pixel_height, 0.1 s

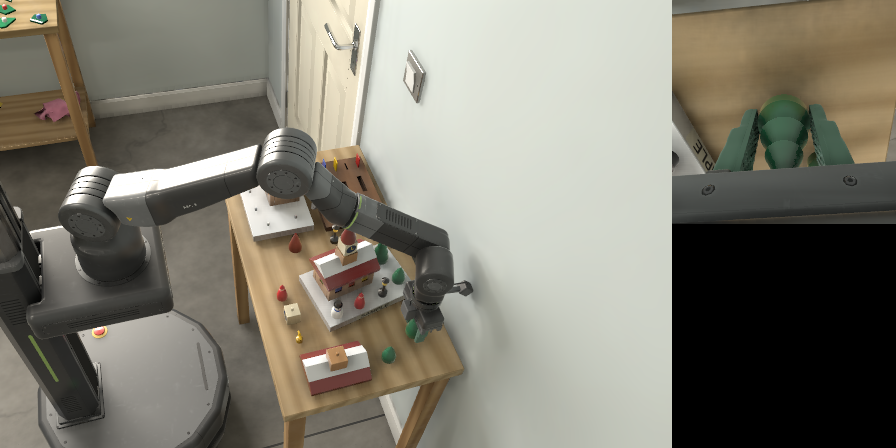R 273 1235 723, 0 100 0, 30 0 -96, 41. Base. Camera 1273, 6 77 64, 100 -7 0

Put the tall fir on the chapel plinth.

R414307087500500500491 B500500500
